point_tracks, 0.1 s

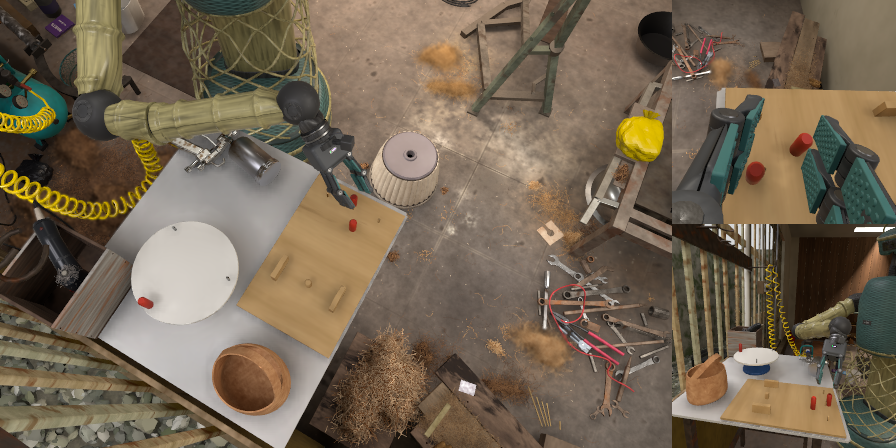R 39 -70 1032, 50 75 44, -74 63 -24, 44. Base. Camera 1054, 0 -35 -94
0: (325.2, 147.3, 0.979)
1: (363.0, 182.6, 1.040)
2: (342.1, 200.4, 1.025)
base: (0.000, 0.000, 0.000)

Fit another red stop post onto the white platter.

0: (329.3, 145.1, 0.982)
1: (363.2, 186.0, 1.037)
2: (339.3, 200.3, 1.025)
